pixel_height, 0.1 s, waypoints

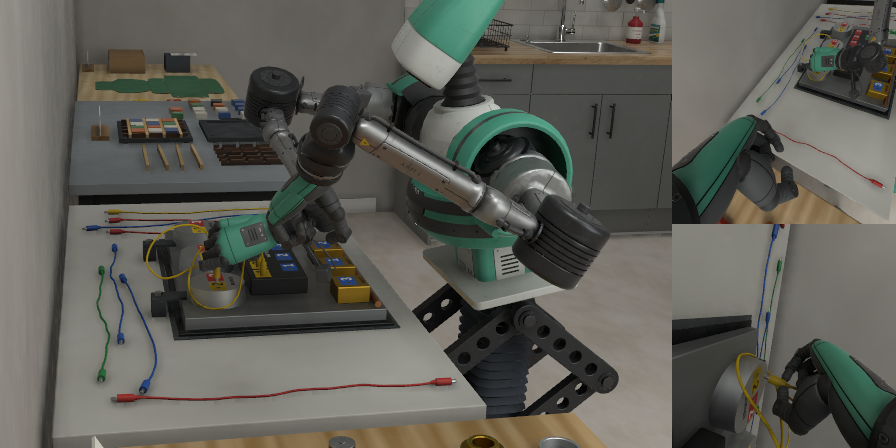R -190 580 1656, -58 55 60, -73 -2 -68, 1, tips 17 34 107, 19 56 108, 6 45 63, -10 43 57, -22 42 52. L -3 421 1291, 37 90 22, 86 -25 -44, 11, tips 17 -28 107, 18 -66 108, 6 -43 74, -10 -40 66, -21 -39 59. Base. Camera 680, 1 29 96, 100 -4 0

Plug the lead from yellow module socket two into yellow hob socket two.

R212271088502500501499t501505498i501496498m500500500r501499499l500500500 L320246259500500500501t500500501i500500500m500500500r500500500l500500500 B500500500
